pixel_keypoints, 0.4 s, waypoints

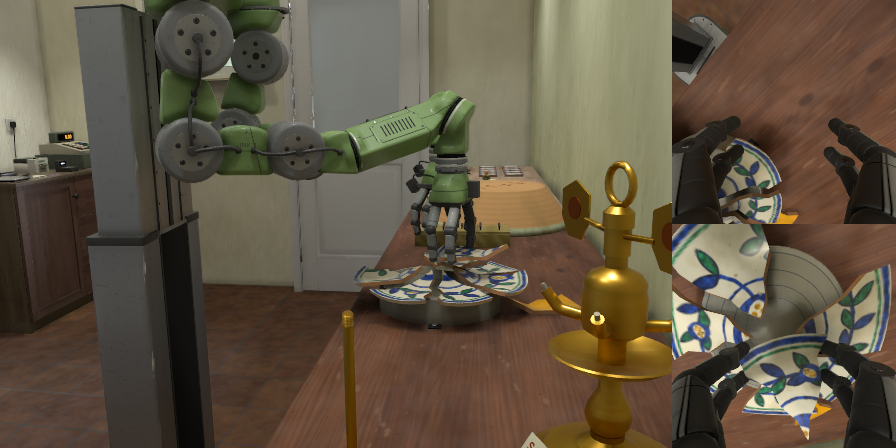R 221 50 1195, 4 98 18, 50 -17 85, 77, tips 19 -45 146, 18 48 146, -18 50 147, -18 -50 146. L 240 7 1412, 3 98 18, 84 -13 53, 98, tips 19 57 147, 18 -57 147, -18 -56 147, -18 57 146. Base. Camera 392, -3 -98 -19

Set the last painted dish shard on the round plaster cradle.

R583440549568533565599524532t499509499i500482499m500481500r500520499 L603421524621494522585503525t500501500i500500500m500501500r500501500 B500501500
